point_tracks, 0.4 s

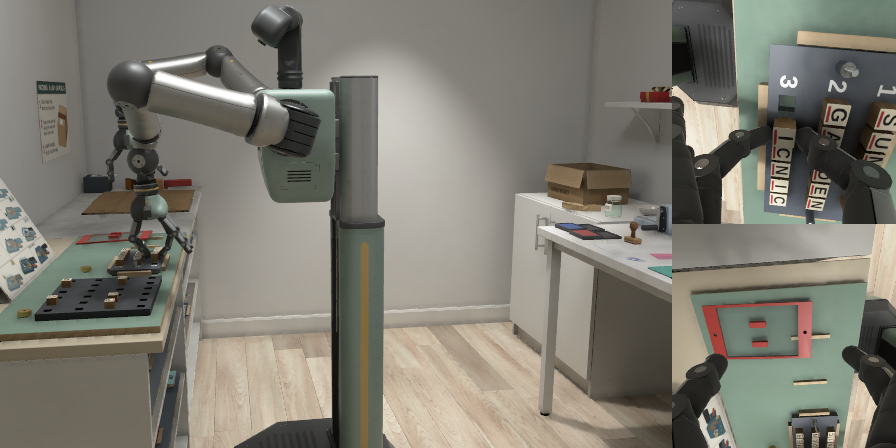R -630 -145 2121, 1 98 19, 99 -4 16, 100, tips 0 -59 145, 23 101 130, 0 58 147, -23 102 129. L -461 70 1753, 7 98 19, -99 10 -14, 18, tips 0 19 144, 23 -87 141, 0 -17 146, -23 -87 141. Base. Camera 454, 0 -98 -19
0: (127.8, 136.6, 2.098)
1: (110.1, 176.3, 2.112)
2: (150.4, 175.2, 2.131)
3: (0.000, -0.059, 0.145)
4: (0.023, 0.101, 0.130)
5: (0.000, 0.058, 0.147)
6: (-0.023, 0.102, 0.129)
10: (147.6, 203.9, 1.730)
11: (145.8, 251.2, 1.750)
12: (161.2, 249.6, 1.755)
13: (0.000, 0.019, 0.144)
14: (0.023, -0.087, 0.141)
15: (0.000, -0.017, 0.146)
16: (-0.023, -0.087, 0.141)
base: (0.000, 0.000, 0.000)

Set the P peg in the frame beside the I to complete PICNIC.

0: (127.8, 136.5, 2.098)
1: (110.1, 176.3, 2.112)
2: (150.5, 175.2, 2.131)
3: (0.000, -0.060, 0.145)
4: (0.023, 0.103, 0.129)
5: (0.000, 0.059, 0.147)
10: (142.3, 193.2, 1.679)
11: (139.6, 242.1, 1.698)
12: (157.2, 240.3, 1.704)
13: (0.000, 0.020, 0.144)
14: (0.023, -0.095, 0.135)
15: (0.000, -0.019, 0.146)
16: (-0.023, -0.095, 0.135)
